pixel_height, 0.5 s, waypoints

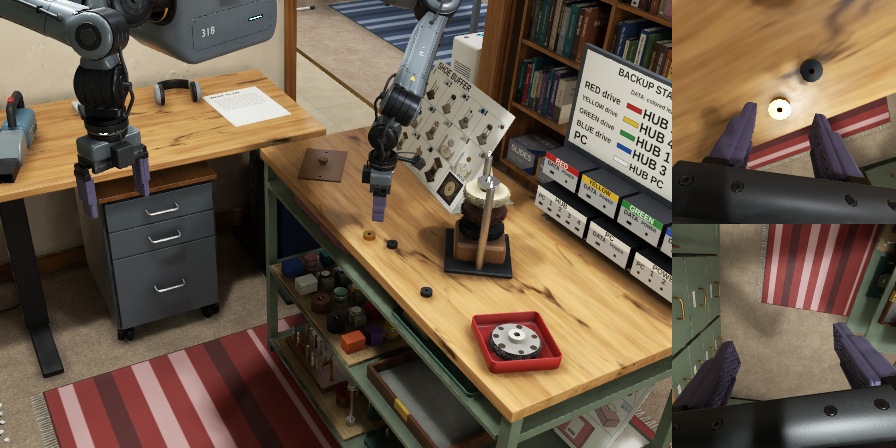R -353 704 1162, 0 100 0, 67 0 74, 94. L 139 1009 1644, 0 100 0, -13 0 -99, 54. Base. Camera 1099, 2 54 84, 100 -3 0

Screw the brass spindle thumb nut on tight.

R116197394500500500500 L369224041500499500500 B500500500
